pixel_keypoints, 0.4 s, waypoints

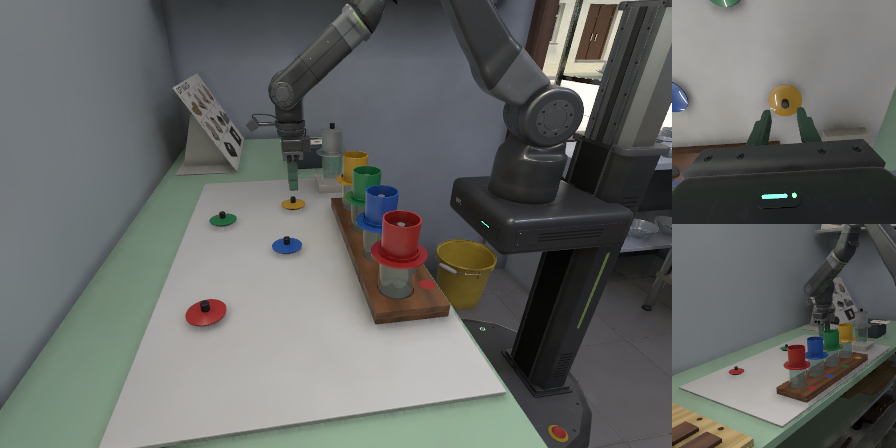R -108 -105 924, -1 89 46, -17 -45 88, 36. Base. Camera 409, 1 -89 -46

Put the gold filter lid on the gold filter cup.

R454390521457465522456452520 B500500500
